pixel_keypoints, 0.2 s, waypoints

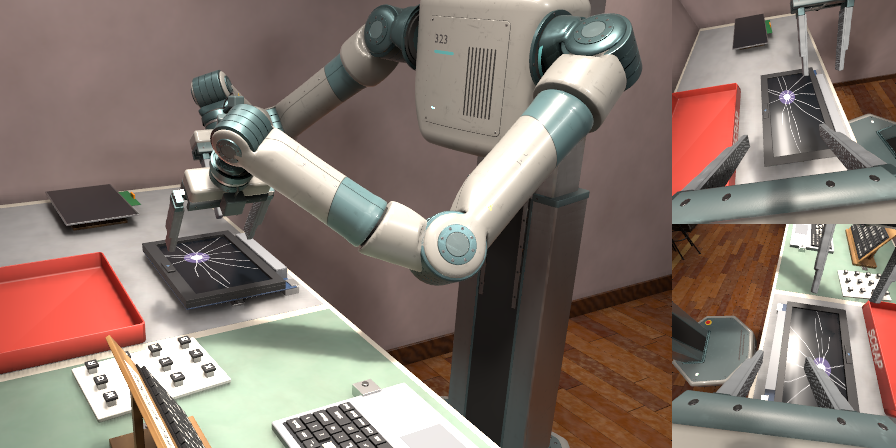R -192 -30 1376, 25 95 -18, -88 14 -46, 75. L -213 21 1178, -31 57 76, 88 -14 46, 128. Base. Camera 531, 3 -94 -34

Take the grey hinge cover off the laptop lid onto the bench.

R404417488431499482403505493 L388454500 B500500500
